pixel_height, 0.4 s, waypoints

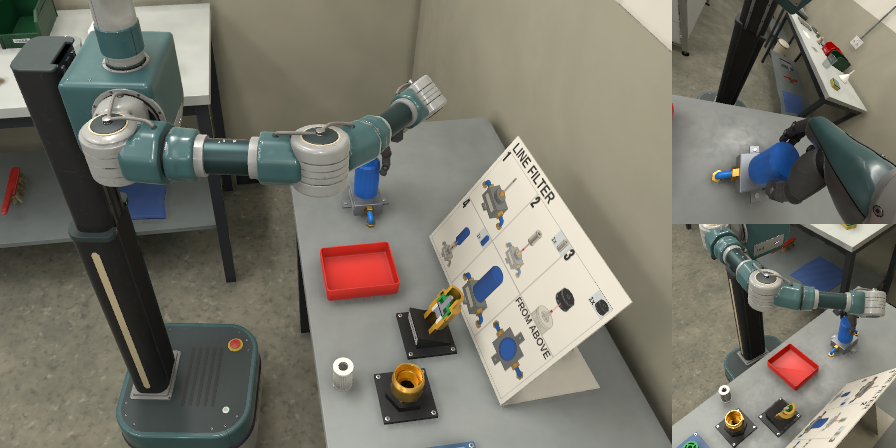R 83 852 1046, 0 100 -1, -91 1 41, 61, tips 15 8 125, 24 85 126, 6 85 125, -10 40 66, -21 39 60. Base. Camera 968, 1 70 71, 100 -1 0

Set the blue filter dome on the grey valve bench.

R366165116501532500501t500500500i500500500m500501501r500500500l500500500 B500499500
